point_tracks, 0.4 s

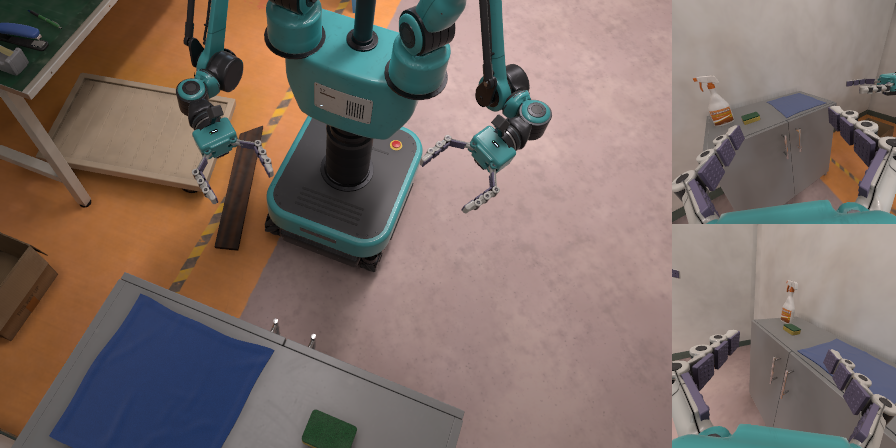R -191 -74 1173, 49 80 -33, -87 45 -21, 116. L 213 -75 1132, -79 56 -26, -61 -75 24, 116. Camera 1988, 3 -48 -88
0: (218.0, 143.0, 1.213)
1: (272.1, 172.8, 1.187)
2: (212.6, 201.4, 1.158)
10: (485.0, 153.3, 1.163)
11: (419.5, 160.6, 1.149)
12: (464.5, 210.6, 1.115)

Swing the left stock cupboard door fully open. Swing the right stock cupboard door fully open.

0: (219.0, 145.1, 1.212)
1: (269.2, 178.0, 1.188)
2: (217.0, 202.6, 1.163)
10: (481.7, 155.5, 1.163)
11: (418.8, 167.6, 1.150)
12: (458.6, 210.9, 1.121)
